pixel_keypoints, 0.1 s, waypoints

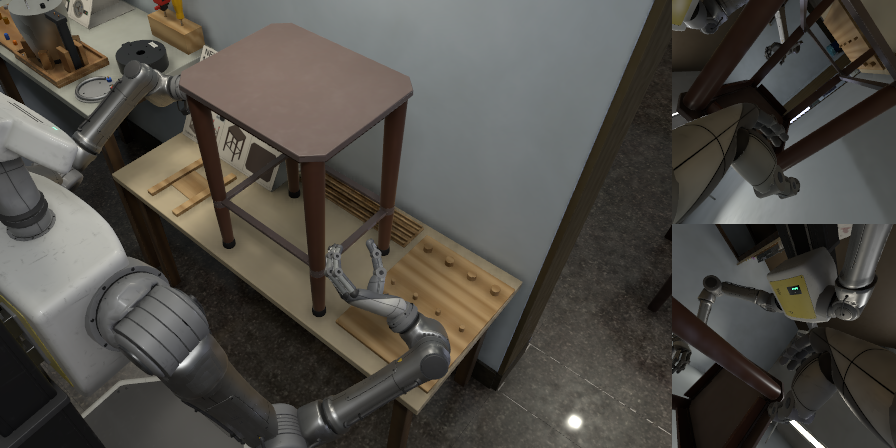R 31 49 1116, -21 -97 15, -91 14 -40, 60, tips 12 12 134, 25 89 135, 6 89 135, -11 89 131. L -236 -354 1455, 91 -39 11, -34 -60 72, 60, tips 12 -13 134, 25 -89 136, 7 -89 136, -12 -90 131. Base. Camera 1218, 0 -67 -74

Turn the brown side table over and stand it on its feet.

done
